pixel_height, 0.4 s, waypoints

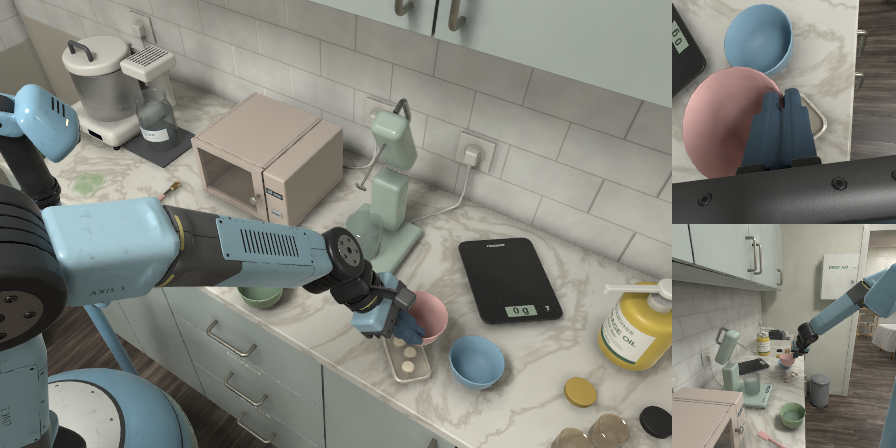R 129 782 476, 64 76 -10, -34 16 -93, 5. Camera 927, 0 73 68, 100 0 0

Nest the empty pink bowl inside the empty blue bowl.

R468355134501517500496
